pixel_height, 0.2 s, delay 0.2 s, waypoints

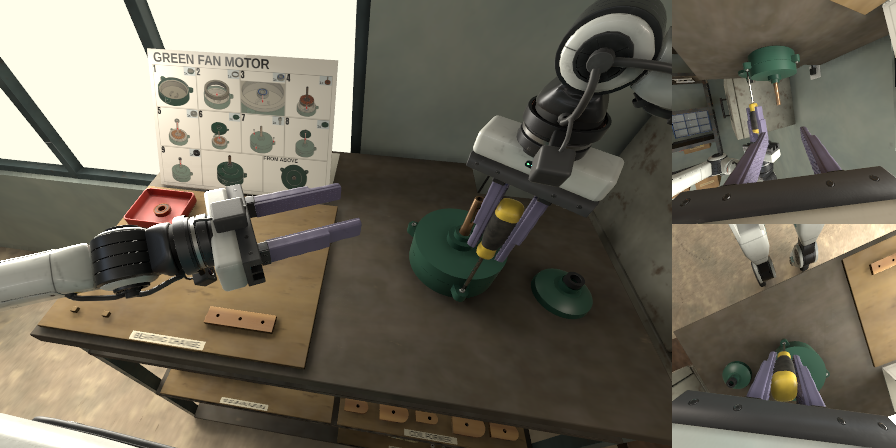R 216 353 273, 1 100 1, -76 0 64, 29. L 7 310 297, 93 6 35, -35 0 94, 60. Base. Head 12 49. Camera 534, 0 75 66, 100 0 0

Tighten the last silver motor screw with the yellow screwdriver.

R488244176500414500471 L340208225500500500500 B500500500
